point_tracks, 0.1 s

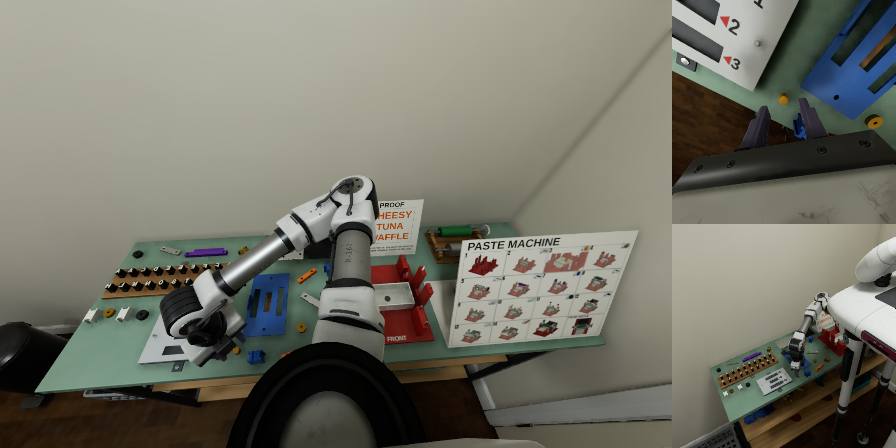R -255 300 548, 1 68 73, 65 -56 51, 41. Base. Camera 655, 0 -68 -73
0: (210.4, 329.5, 0.460)
1: (219.3, 356.6, 0.532)
2: (241.5, 335.7, 0.563)
base: (0.000, 0.000, 0.000)

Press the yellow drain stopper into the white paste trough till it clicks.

0: (213.6, 331.4, 0.468)
1: (223.9, 355.5, 0.544)
2: (241.2, 339.2, 0.569)
